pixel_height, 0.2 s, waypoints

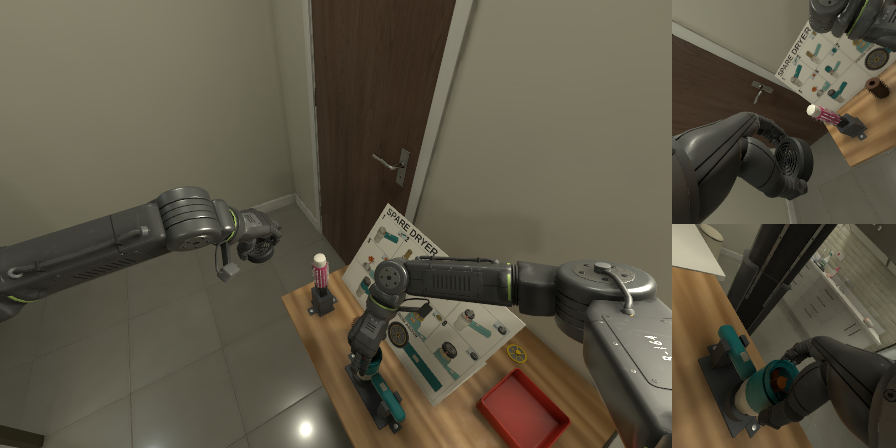R 72 621 231, 0 100 0, -58 0 -81, 65, tips 13 0 105, 20 78 105, 5 78 105, -8 34 55, -18 33 50. L -157 417 366, -22 94 24, -73 0 -68, 52, tips 13 -7 105, 20 -71 105, 5 -71 106, -8 -36 47, -18 -35 42. Base. Camera 759, 0 69 72, 100 0 0

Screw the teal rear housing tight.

R368354137500501500493t500505500i500495500m500495500r500500500l500500500 L258246342500500500485t500480498i499509500m500511498r500500500l500500500 B500500500
